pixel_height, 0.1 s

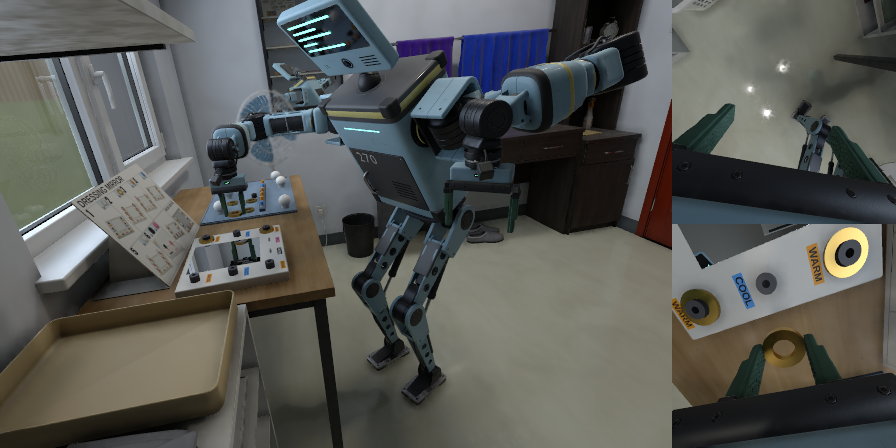R -374 384 1092, 0 100 1, -99 0 -12, 46. L 271 303 669, 1 100 0, -86 1 52, 110. Base. Camera 474, -3 39 92, 100 9 0

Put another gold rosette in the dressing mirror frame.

R233218082499495499491 L478221172500500500500 B500500500
